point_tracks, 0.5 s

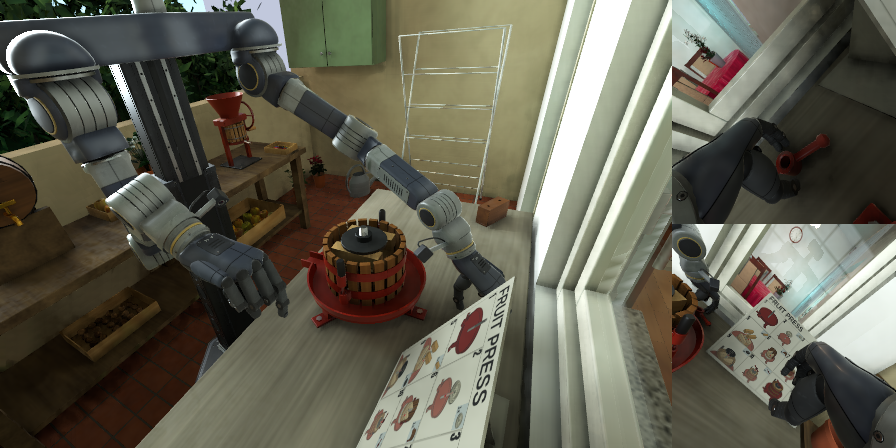R -101 125 462, 38 88 27, 82 -19 -54, 24, tips 15 19 124, 15 74 125, 6 43 74, -10 40 66, -22 39 60. L 297 189 670, 8 84 53, -71 -32 63, 49, tips 15 -15 124, 23 -79 125, 7 -79 126, -10 -40 66, -22 -39 60. Base. Camera 563, -8 -85 -53
0: (227.8, 237.1, 0.429)
1: (255.9, 308.9, 0.474)
2: (277.2, 307.7, 0.450)
3: (0.015, 0.019, 0.124)
4: (0.015, 0.074, 0.125)
5: (0.006, 0.043, 0.074)
6: (-0.010, 0.040, 0.066)
7: (-0.022, 0.039, 0.060)
10: (483.6, 268.2, 0.607)
11: (458.7, 303.5, 0.692)
12: (490.8, 319.7, 0.649)
13: (0.015, -0.015, 0.124)
14: (0.023, -0.079, 0.125)
15: (0.007, -0.079, 0.126)
16: (-0.010, -0.040, 0.066)
17: (-0.022, -0.039, 0.060)
base: (0.000, 0.000, 0.000)

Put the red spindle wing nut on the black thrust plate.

0: (227.8, 237.1, 0.429)
1: (255.9, 308.8, 0.474)
2: (277.2, 307.6, 0.450)
3: (0.016, 0.019, 0.124)
5: (0.006, 0.044, 0.074)
6: (-0.010, 0.040, 0.067)
7: (-0.021, 0.039, 0.060)
10: (483.2, 268.8, 0.608)
11: (460.9, 305.2, 0.689)
12: (487.5, 318.8, 0.653)
13: (0.015, -0.021, 0.124)
14: (0.023, -0.074, 0.125)
15: (0.006, -0.073, 0.126)
16: (-0.010, -0.040, 0.065)
17: (-0.021, -0.039, 0.060)
